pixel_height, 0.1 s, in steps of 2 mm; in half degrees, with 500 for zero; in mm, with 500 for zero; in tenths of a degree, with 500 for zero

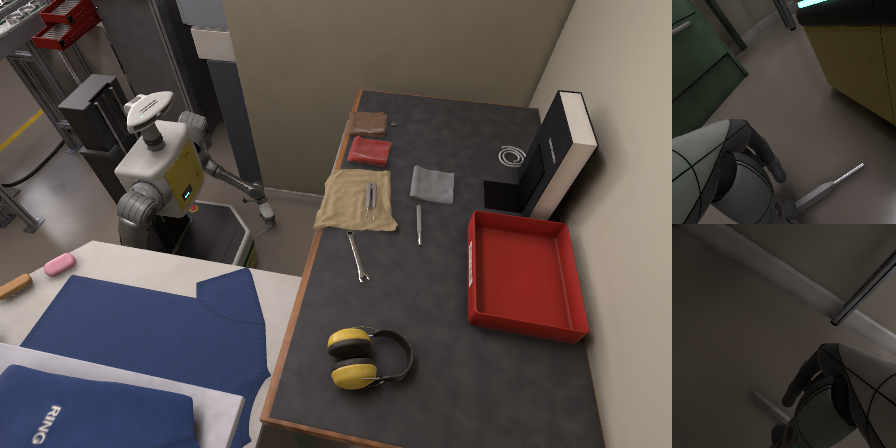R -634 1741 527, 3 100 -2, -47 0 -88, 11, tips 17 31 122, 18 70 124, 7 47 80, -11 43 71. L -416 1777 1404, -3 100 -2, -58 0 82, 11, tips 17 -32 122, 18 -71 124, 7 -47 80, -11 -44 71. Base. Camera 1820, -1 78 62, 100 1 0

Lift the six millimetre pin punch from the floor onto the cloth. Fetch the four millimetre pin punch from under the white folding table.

R189383032500509500501t500500500i500500500m500500500r500500500 L267225018500500500501t500500500i500500500m500500500r500501499 B500500500
